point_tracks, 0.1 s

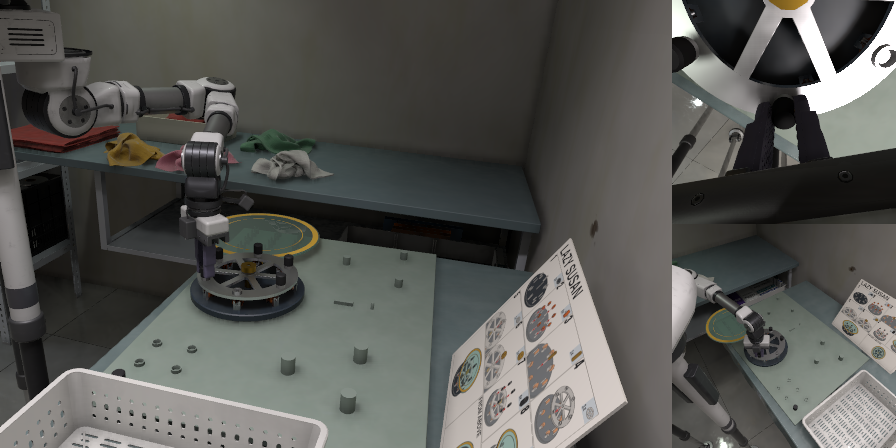R -259 89 1095, -6 93 36, 64 31 -70, 19. Base. Camera 579, 7 -93 -36
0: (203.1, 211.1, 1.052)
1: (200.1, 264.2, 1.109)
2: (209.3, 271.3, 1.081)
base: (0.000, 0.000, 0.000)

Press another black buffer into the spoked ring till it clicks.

0: (204.1, 211.9, 1.053)
1: (202.8, 266.5, 1.103)
2: (207.6, 270.3, 1.089)
